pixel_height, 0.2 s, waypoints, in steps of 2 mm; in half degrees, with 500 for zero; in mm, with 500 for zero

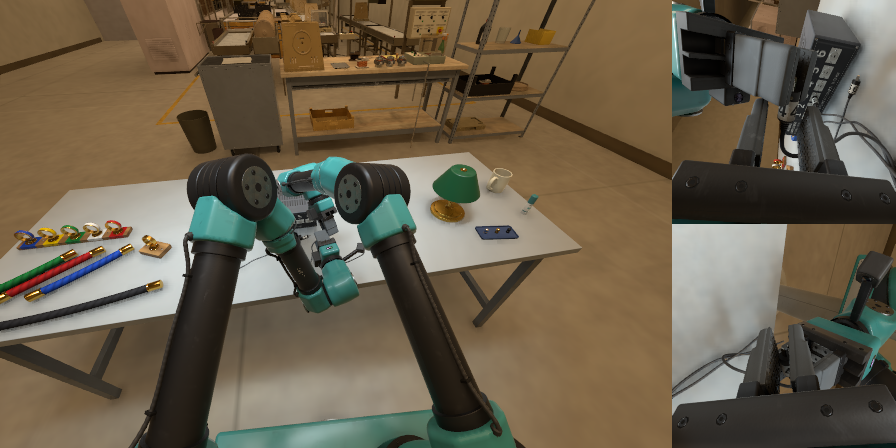R -17 581 576, 38 72 -58, 42 -69 -58, 12. L -48 585 546, -34 0 94, -1 100 -1, 30. Camera 1506, 0 69 72, 100 0 0

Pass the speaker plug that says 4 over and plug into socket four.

R330230462500500500488 L320238460499499500470
